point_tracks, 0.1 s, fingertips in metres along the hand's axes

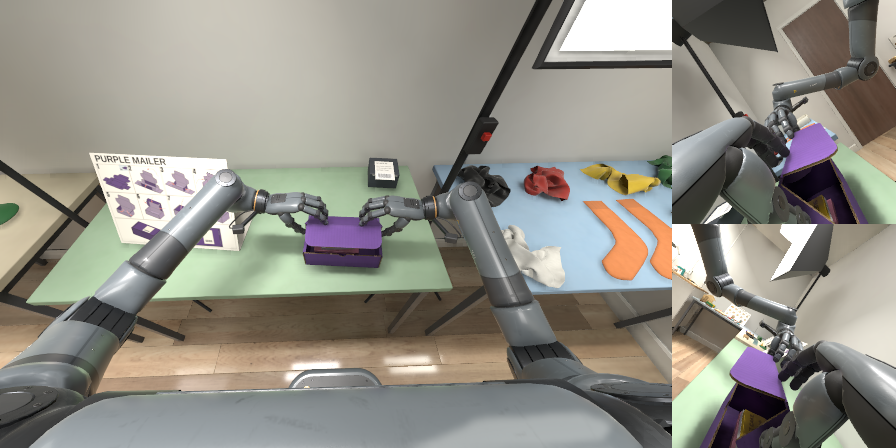R 108 8 630, -60 49 63, -79 -48 -38, 60, tips 17 10 124, 27 87 125, 6 87 125, -16 84 121. L -66 1 636, 60 54 59, -80 41 44, 65, tips 17 -5 125, 27 -87 125, 6 -86 125, -16 -84 121. Base. Head -1 52. Camera 661, 0 -62 -79
0: (407.8, 202.7, 0.555)
1: (383.4, 232.5, 0.646)
2: (362.8, 218.9, 0.615)
3 thumb: (0.017, 0.010, 0.124)
4 index: (0.027, 0.087, 0.125)
5 middle: (0.006, 0.087, 0.125)
6 ring: (-0.016, 0.084, 0.121)
10: (280.2, 198.0, 0.565)
11: (300.8, 229.4, 0.654)
12: (323.3, 217.1, 0.617)
13 thumb: (0.017, -0.005, 0.125)
14 index: (0.027, -0.087, 0.125)
15 middle: (0.006, -0.086, 0.125)
16 ring: (-0.016, -0.084, 0.121)
base: (0.000, 0.000, 0.000)
head: (-0.024, 0.908)

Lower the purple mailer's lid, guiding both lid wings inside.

0: (404.5, 204.0, 0.560)
1: (384.1, 235.1, 0.651)
2: (362.0, 224.9, 0.618)
3 thumb: (0.016, 0.009, 0.124)
5 middle: (0.006, 0.088, 0.124)
6 ring: (-0.016, 0.085, 0.121)
10: (283.5, 199.5, 0.571)
11: (300.3, 231.8, 0.659)
12: (323.1, 223.7, 0.622)
13 thumb: (0.017, -0.007, 0.125)
14 index: (0.027, -0.086, 0.125)
15 middle: (0.006, -0.085, 0.125)
16 ring: (-0.016, -0.083, 0.121)
head: (-0.027, 0.908)
